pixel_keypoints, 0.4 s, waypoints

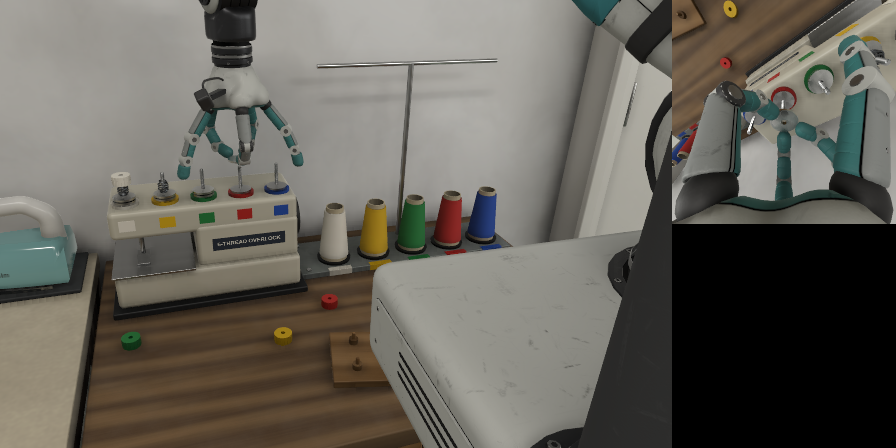R -156 -103 868, -2 90 44, -36 -41 83, 28, tips 0 -22 132, 89 -29 145, 13 18 132, -13 18 133, -90 -29 144. Base. Camera 524, 2 -90 -44

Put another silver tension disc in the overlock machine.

R398297504406414511401404497t500504497i501500500m497497497r502497498l499500500 B500500500
